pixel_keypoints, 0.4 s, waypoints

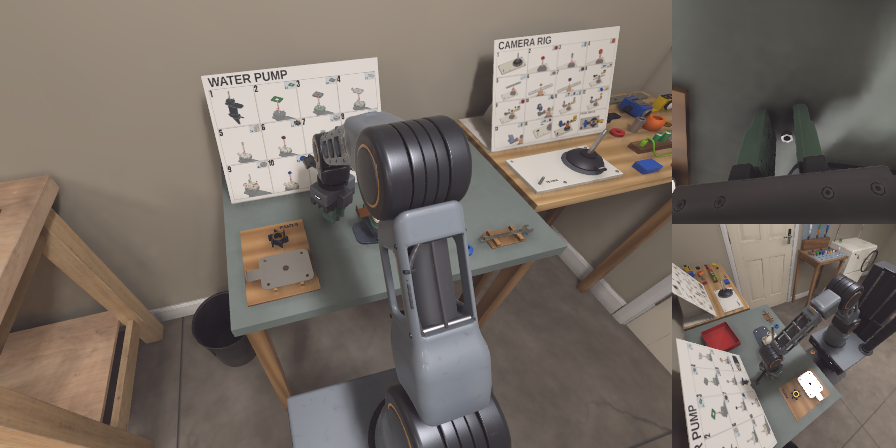R -7 -27 793, 0 66 75, 69 -54 48, 20. Base. Head -14 49. Camera 590, 0 -66 -75

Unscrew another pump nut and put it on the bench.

R501391413497464419504448427 B500500500
